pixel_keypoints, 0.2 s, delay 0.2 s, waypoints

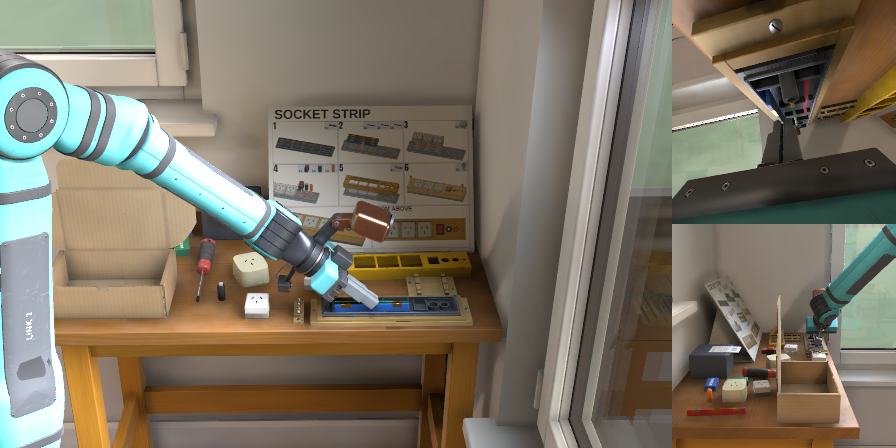R 61 135 1613, 77 56 31, -2 -47 88, 2. Base. Camera 918, 0 -88 -47

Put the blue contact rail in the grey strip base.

R481561501533619503532611500 B500500500
